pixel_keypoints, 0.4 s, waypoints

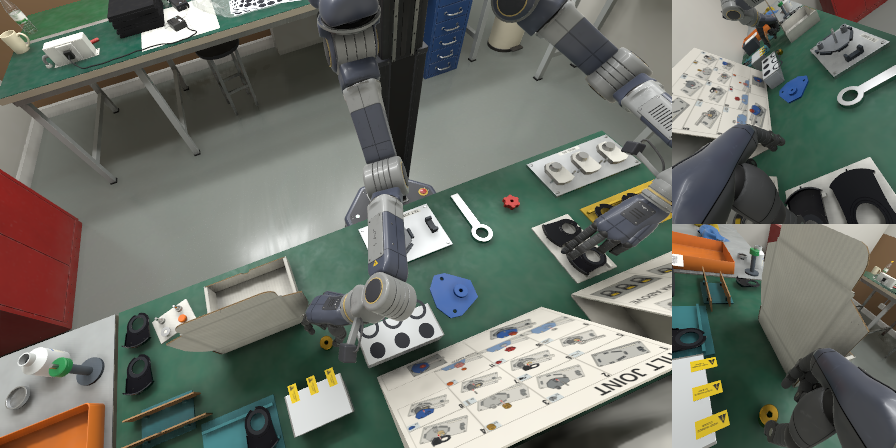R -27 245 676, -3 73 68, -90 -31 30, 28, tips 15 17 125, 15 76 125, 6 44 74, -10 40 66, -21 39 60. L 569 38 698, 8 52 85, 87 -45 19, 96, tips 15 11 123, 24 -105 125, 7 -106 125, -10 -40 66, -21 -39 60. Base. Camera 778, -11 -51 -85

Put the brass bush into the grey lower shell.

R489628549497677542479663542t500500500i501500500m500500500r500500500l500500500 L795498551777523539739552547t500500500i500500500m500500500r500500499l500500500 B500500500
